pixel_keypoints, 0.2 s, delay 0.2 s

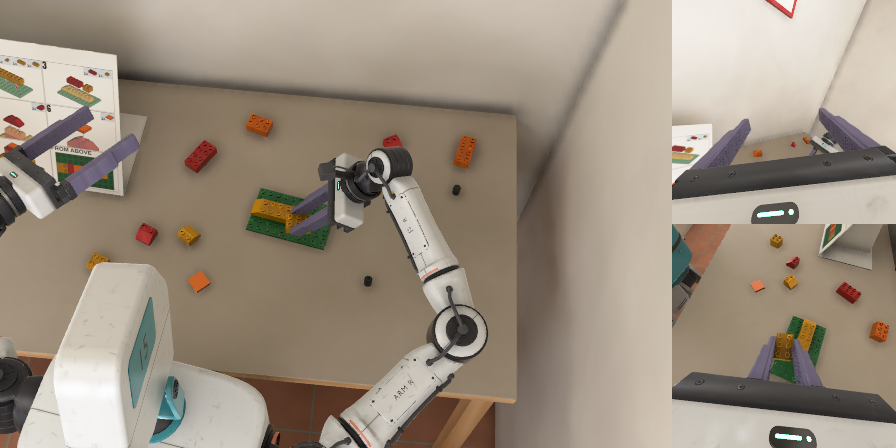R -69 -6 1602, -61 35 71, 2 -89 45, 30. L -350 -143 1299, 70 -59 39, 67 38 -63, 128. Base. Camera 1520, 2 -44 -90

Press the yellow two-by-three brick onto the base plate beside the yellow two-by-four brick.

R515462526475497532481471528 L205425500 B500500500
